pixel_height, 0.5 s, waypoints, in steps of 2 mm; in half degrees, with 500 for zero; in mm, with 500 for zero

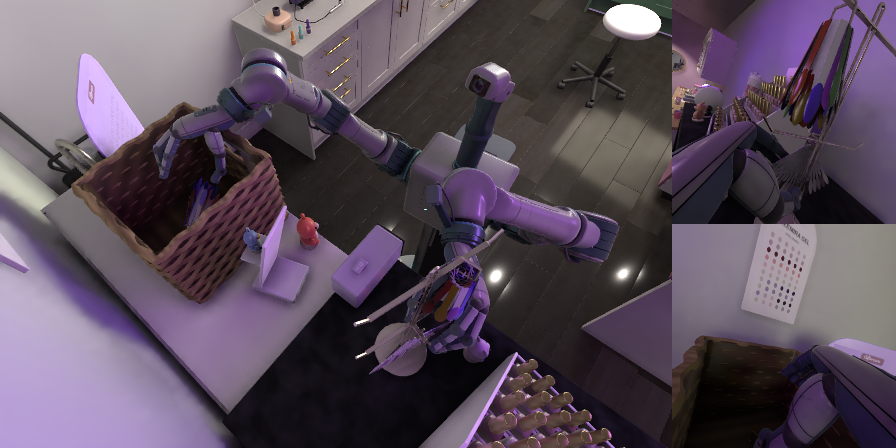R -297 540 427, -31 80 -52, -88 -44 -15, 73, tips 15 3 122, 21 91 122, 4 91 123, -13 92 119, -28 92 103. L 97 542 138, -69 42 -59, -56 22 80, 36, tips 14 -22 122, 21 -73 123, 4 -73 123, -12 -74 119, -27 -76 108. Camera 2111, -5 86 50, 100 5 0

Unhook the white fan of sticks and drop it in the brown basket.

R189171789500499500484t500508500i500487501m500491500r500490500l500493502 L425329785500500500491t501494500i500503500m500505500r500505500l500505500
